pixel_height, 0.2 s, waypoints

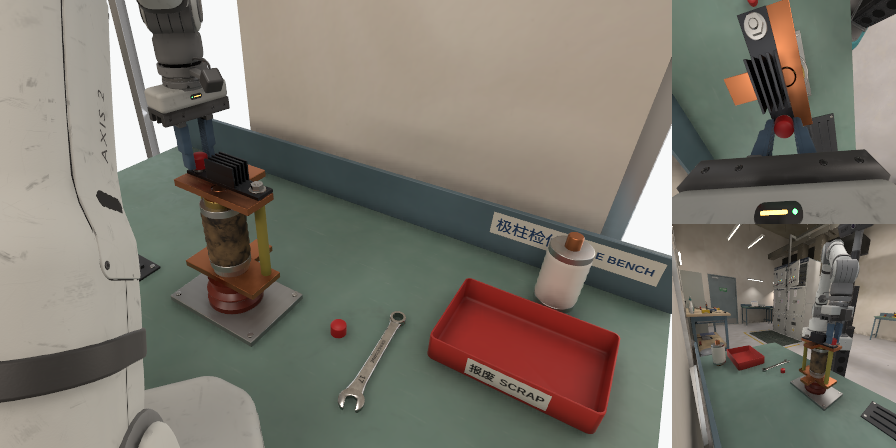R -220 329 675, 0 100 0, -69 0 -72, 26. Base. Camera 594, 0 56 83, 100 0 0

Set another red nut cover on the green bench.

R198153270500500500474 B500500500
